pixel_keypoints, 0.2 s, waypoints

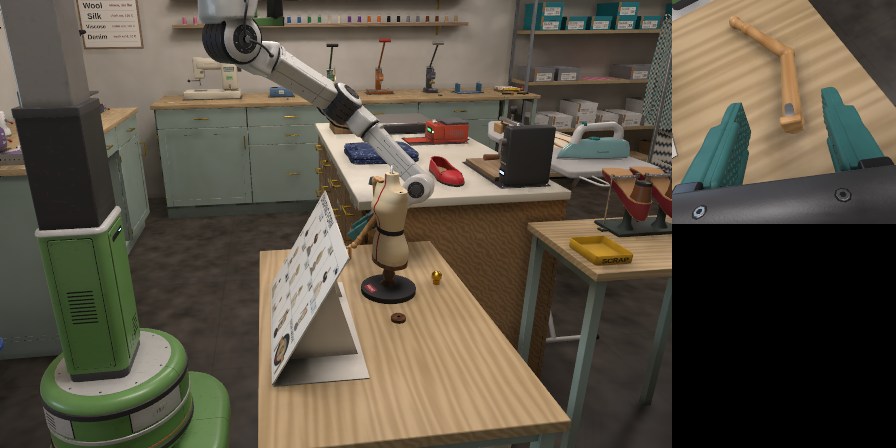R 57 20 1524, -76 53 38, 22 -34 91, 57. Base. Camera 654, -1 -94 -35

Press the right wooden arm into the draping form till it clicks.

R554479501518516499523502499 B500500500
